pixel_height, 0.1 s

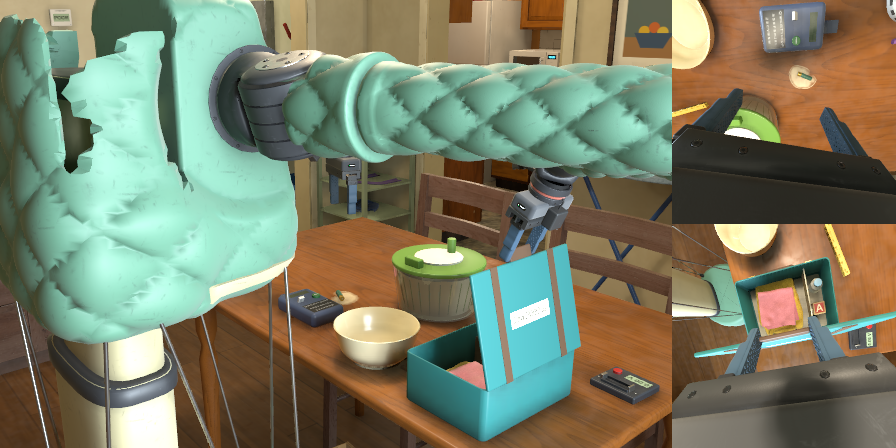R 325 400 1184, -24 92 31, 79 0 61, 60. L 12 438 1662, 0 100 0, -37 0 93, 100. Base. Camera 720, 0 28 96, 100 1 0

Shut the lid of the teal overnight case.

R507248314493500495497 L342203282 B500500500
